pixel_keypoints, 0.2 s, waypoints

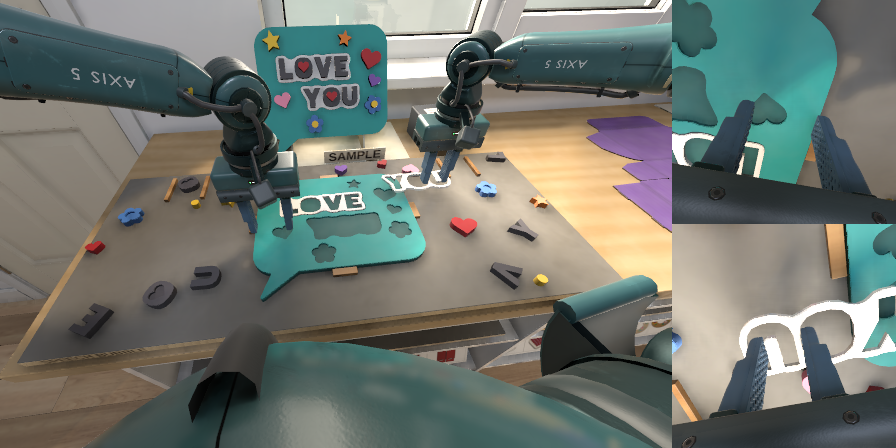R 199 -97 538, 0 67 74, -99 10 -8, 28. L -109 -2 446, 0 67 74, -99 9 -8, 48. Base. Head -16 48. Camera 390, 0 -67 -74

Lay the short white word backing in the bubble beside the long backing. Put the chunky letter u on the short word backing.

R592356449586441457565444457 L378432430382526443426520443 B500500500
